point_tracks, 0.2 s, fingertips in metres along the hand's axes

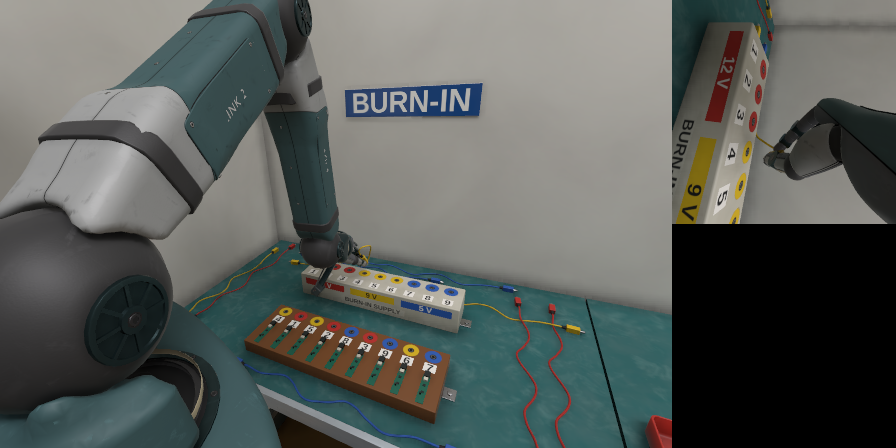R 64 85 811, 70 41 59, -39 -47 79, 0, tips 22 39 124, 18 59 126, 7 45 62. Base. Camera 508, -6 -92 -39
0: (326.5, 239.0, 0.740)
1: (363.1, 259.8, 0.803)
2: (359.4, 255.2, 0.819)
3 thumb: (0.022, 0.039, 0.124)
4 index: (0.018, 0.059, 0.126)
5 middle: (0.007, 0.045, 0.062)
base: (0.000, 0.000, 0.000)

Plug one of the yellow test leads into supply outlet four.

0: (326.8, 238.6, 0.740)
1: (363.3, 259.4, 0.803)
2: (359.6, 254.9, 0.818)
3 thumb: (0.017, 0.050, 0.120)
4 index: (0.018, 0.043, 0.121)
5 middle: (0.007, 0.045, 0.063)
